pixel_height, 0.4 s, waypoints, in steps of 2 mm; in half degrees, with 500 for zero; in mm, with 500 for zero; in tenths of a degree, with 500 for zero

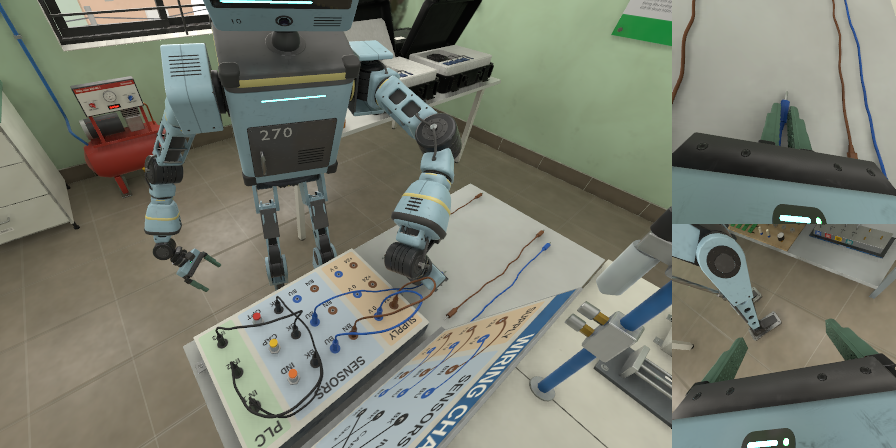R -478 1031 767, 68 73 -6, -15 5 -99, 110. L 299 676 523, 62 70 35, 50 0 -87, 11. Base. Camera 1512, 2 69 73, 100 -3 0

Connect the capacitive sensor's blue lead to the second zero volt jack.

R211275241 L437268429500499501489 B500500500
